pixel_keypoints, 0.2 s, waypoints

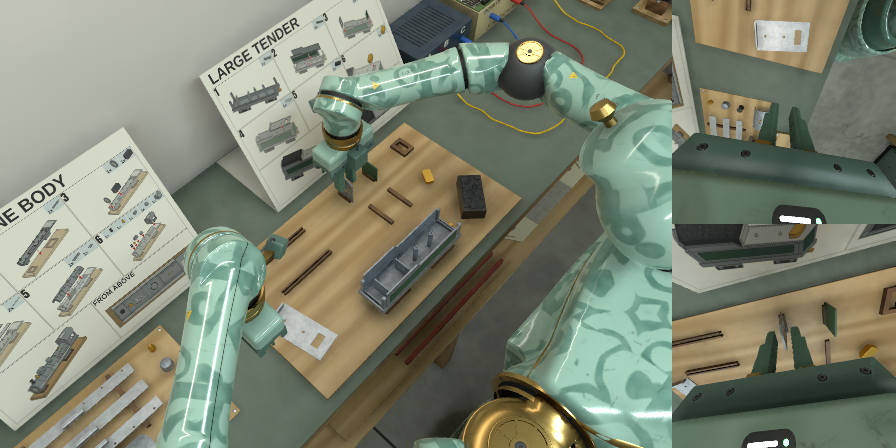R 17 -83 1119, 5 55 83, 69 -62 37, 20. L -113 162 823, 5 55 83, 71 56 -41, 16. Base. Camera 948, -4 -55 -83

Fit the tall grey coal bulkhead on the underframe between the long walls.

R506370500505438503511429497 L403615500427683500410658500 B500500500
